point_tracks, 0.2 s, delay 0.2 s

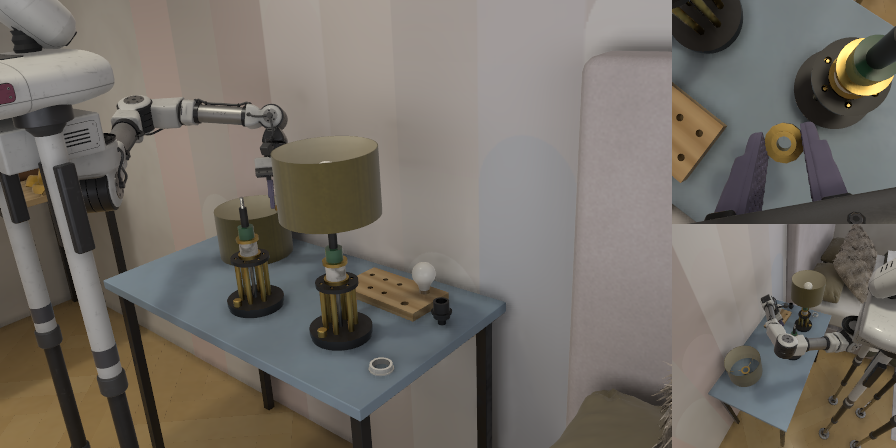R -145 -53 1719, 8 100 -3, -100 8 -3, 27. Base. Camera 802, -8 -93 -35
0: (275.4, 156.5, 1.723)
1: (288.1, 201.8, 1.720)
2: (270.0, 203.2, 1.719)
base: (0.000, 0.000, 0.000)

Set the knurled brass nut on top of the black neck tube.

0: (258.5, 140.3, 1.677)
1: (260.7, 187.9, 1.674)
2: (253.2, 187.7, 1.679)
